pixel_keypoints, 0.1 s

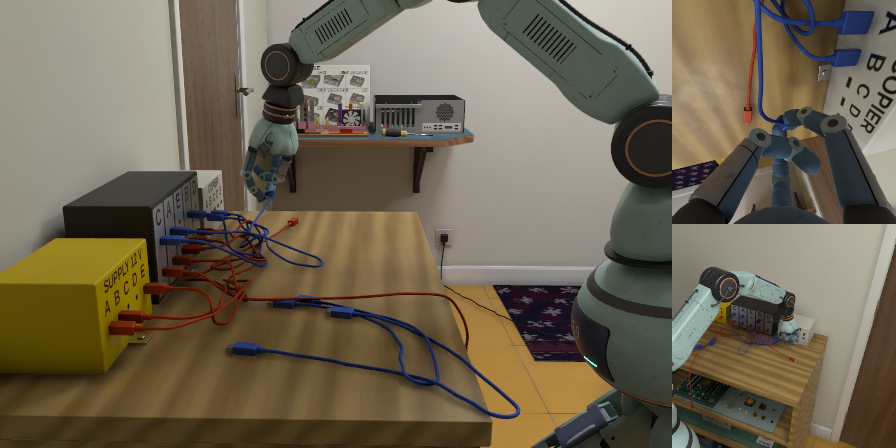R -136 -59 1245, -20 89 41, -78 -40 49, 16, tips 0 28 101, 10 2 143, -10 0 142. Base. Camera 1160, -1 -96 -26

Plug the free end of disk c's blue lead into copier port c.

R443366511433459500422449498t500500500i482497490m518500490 B500500500
